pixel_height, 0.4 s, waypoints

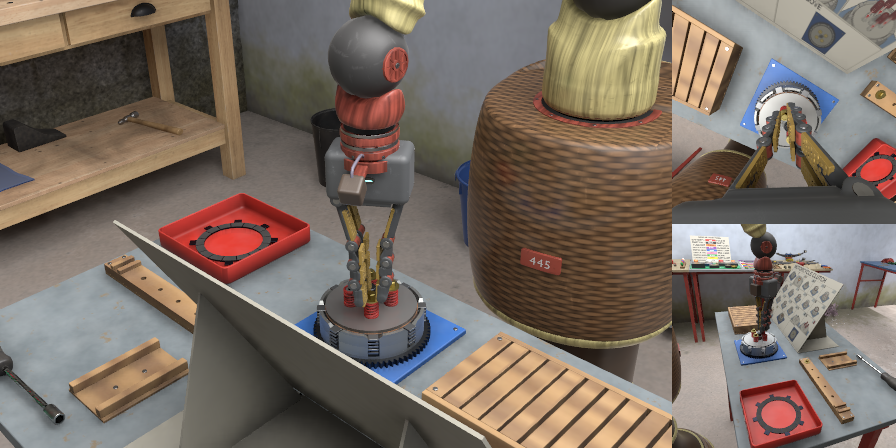R 25 524 789, 0 100 0, -97 0 22, 10. Camera 620, -2 49 87, 100 3 0

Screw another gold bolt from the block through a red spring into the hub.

R370278104500500500507
